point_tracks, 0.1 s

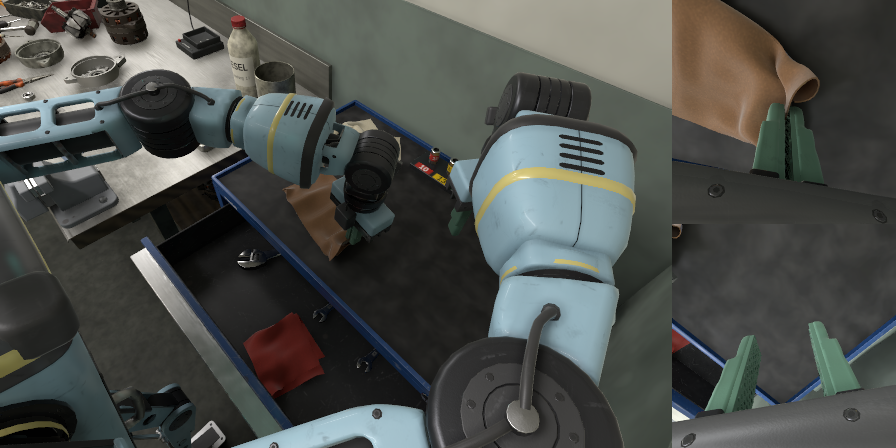R 201 0 568, -4 55 83, 98 -12 13, 40. L 33 22 730, -9 54 84, 60 70 -38, 2. Base. Camera 761, 1 -63 -78
0: (503.3, 168.8, 0.468)
1: (451.3, 225.5, 0.564)
2: (489.6, 220.4, 0.572)
10: (362.2, 197.3, 0.630)
11: (356.2, 238.9, 0.726)
12: (348.9, 230.6, 0.735)
base: (0.000, 0.000, 0.000)

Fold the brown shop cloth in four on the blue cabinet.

0: (503.2, 168.8, 0.468)
1: (451.3, 225.5, 0.564)
2: (489.5, 220.4, 0.572)
10: (361.2, 188.5, 0.619)
11: (355.9, 232.8, 0.714)
12: (350.2, 224.9, 0.723)
